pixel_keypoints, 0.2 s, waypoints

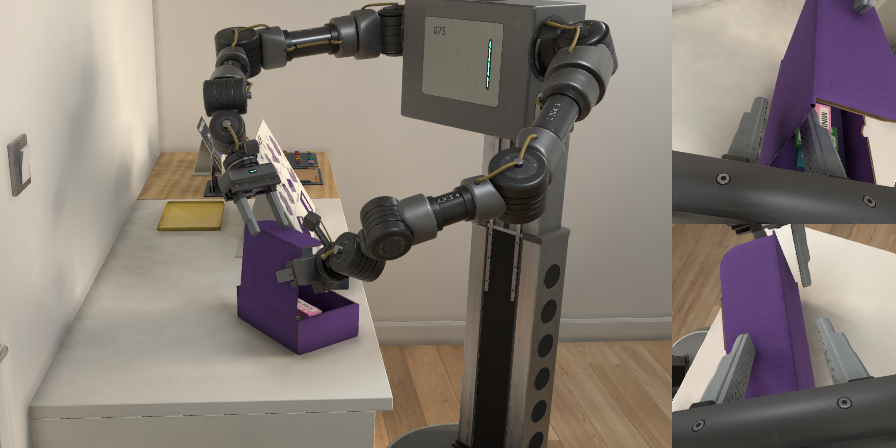R -131 2 1673, 40 88 -24, -77 19 -61, 56. L -84 93 1621, -58 18 79, 77 -19 61, 30. Base. Camera 745, 1 -95 -31

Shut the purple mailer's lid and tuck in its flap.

R409422501447497501416508501 L500557482472566483453574485 B500500500
